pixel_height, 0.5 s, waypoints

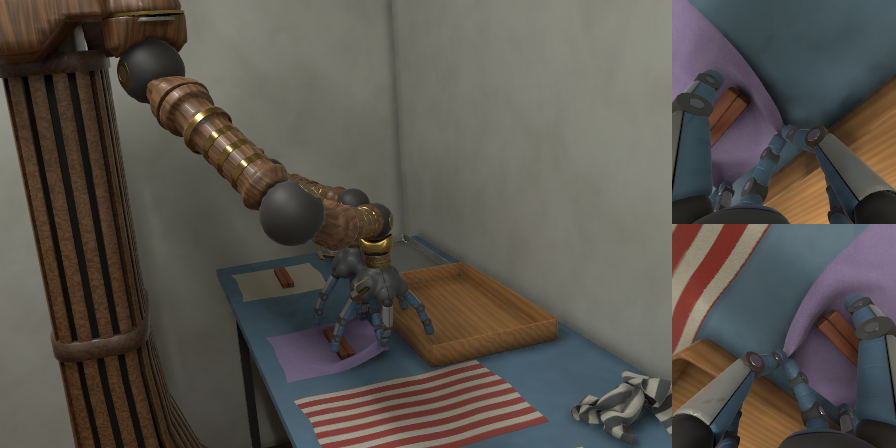R 54 682 1478, 0 100 0, -25 0 97, 0, tips 0 -8 180, 115 0 177, 0 10 180, -115 0 177. L 9 681 1640, 0 100 0, -25 0 97, 0, tips 0 9 180, 116 0 177, 0 -9 181, -116 0 177. Base. Camera 725, -2 26 97, 100 8 0

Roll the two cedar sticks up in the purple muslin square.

R380335048500500500500t500524485i501500500m500468477r500500500 L358309049500500500500t500476484i500500500m500533476r500500500
